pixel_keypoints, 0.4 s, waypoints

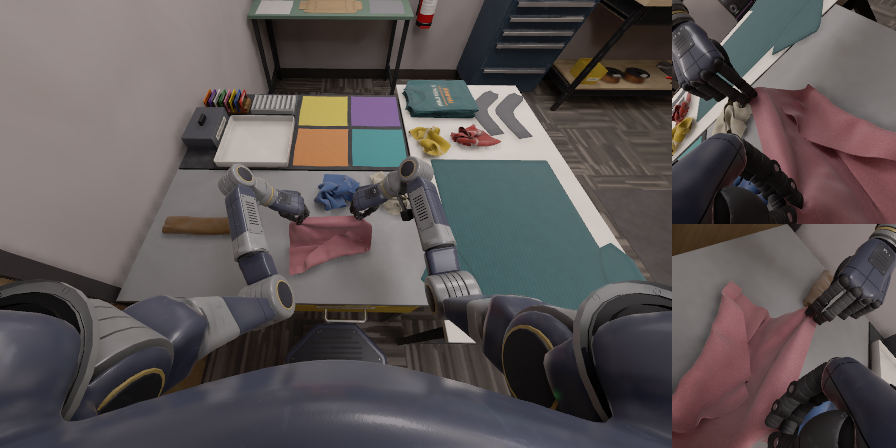R 89 -30 767, 0 40 92, -100 5 -2, 0, tips 15 43 124, 25 56 126, 8 55 126, -10 43 56, -22 42 51. L -132 -13 759, 0 40 92, -100 5 -2, 0, tips 14 -46 123, 24 -55 126, 6 -58 125, -11 -43 56, -22 -42 51. Base. Head 0 60. Camera 1529, 0 -50 -87

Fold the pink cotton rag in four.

R535446410533473428527473428t502520491i497490496m498489494r500500500l500500500 L450452413455479431462478431t504483493i497512495m499509496r500500500l501501500 B500500500 E501500
